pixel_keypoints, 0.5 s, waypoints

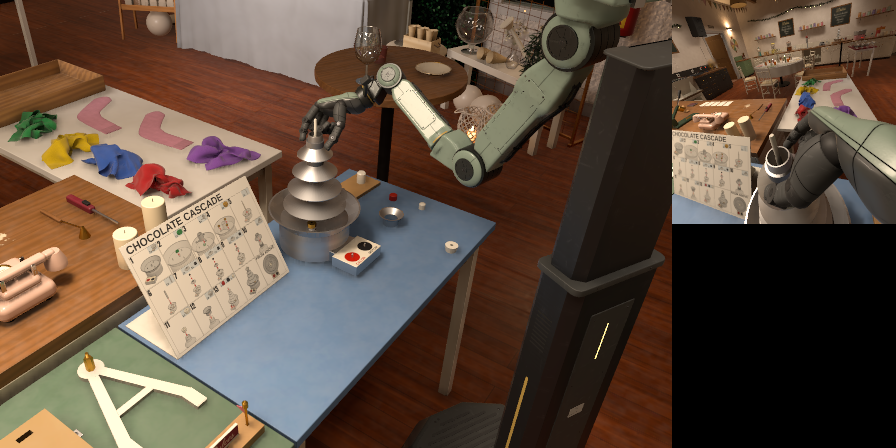R -55 -232 1703, -43 90 -7, -80 -34 49, 43, tips 20 13 149, 20 98 150, 8 52 89, -13 48 79. Base. Camera 1113, 3 -83 -56

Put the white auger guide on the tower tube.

R505298503494360504478351502t500500500i500500500m500500500r500500500 B500500500
